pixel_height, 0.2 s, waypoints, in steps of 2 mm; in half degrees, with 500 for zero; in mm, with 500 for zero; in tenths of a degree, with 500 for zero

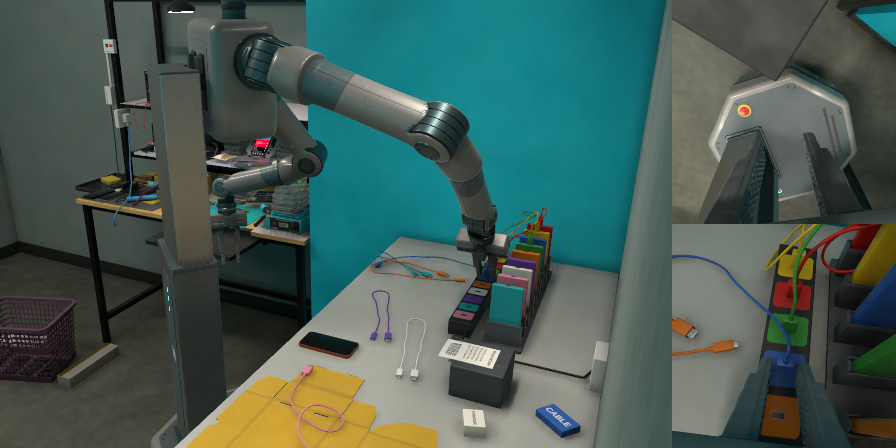R 415 723 1572, 25 83 50, 90 0 -44, 26. L -369 868 1995, 6 97 -23, 97 0 26, 40. Base. Camera 1605, 0 35 94, 100 0 0

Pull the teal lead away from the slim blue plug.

R485271441500500500505 L230259368 B500500500
